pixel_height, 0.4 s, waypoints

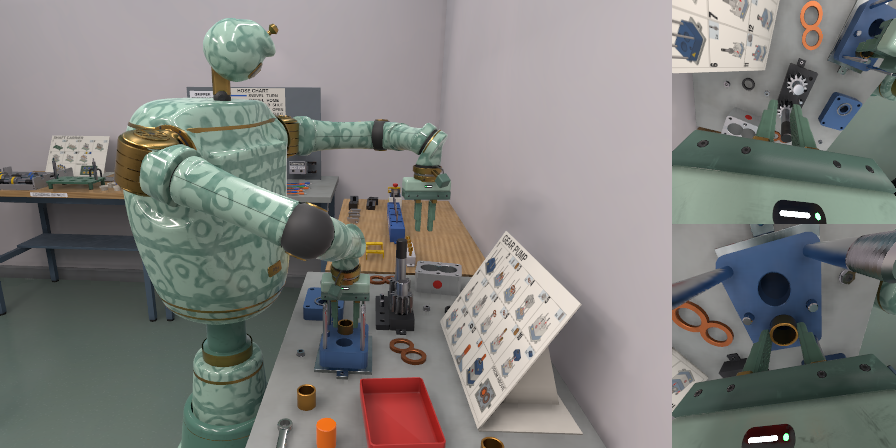R 25 547 1031, 1 99 12, -100 0 6, 36. L 222 341 1145, 0 100 1, -100 0 -3, 19. Base. Camera 621, 0 28 96, 100 0 0

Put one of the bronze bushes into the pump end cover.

R344325063500500500490 L423225280
